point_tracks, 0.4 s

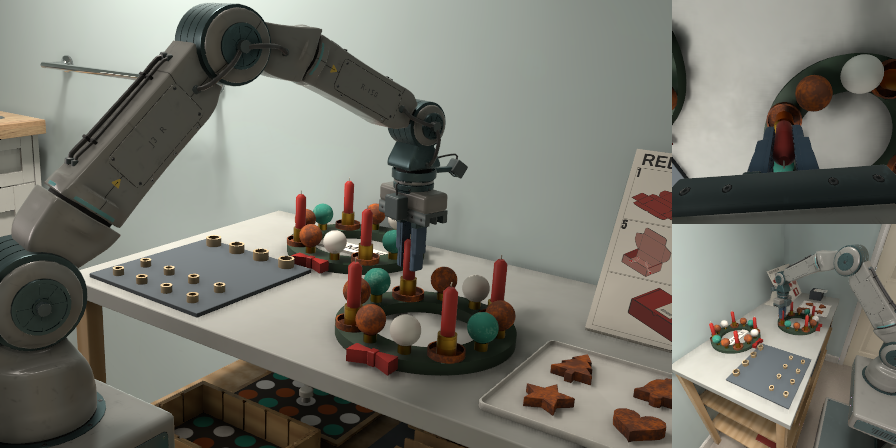R 119 59 1287, -2 96 28, 60 24 -77, 19. Base. Camera 491, 3 -96 -28
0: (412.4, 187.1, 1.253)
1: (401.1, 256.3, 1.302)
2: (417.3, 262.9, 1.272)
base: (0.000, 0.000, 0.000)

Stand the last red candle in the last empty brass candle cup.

0: (412.5, 186.1, 1.253)
1: (398.5, 254.2, 1.307)
2: (420.1, 263.0, 1.267)
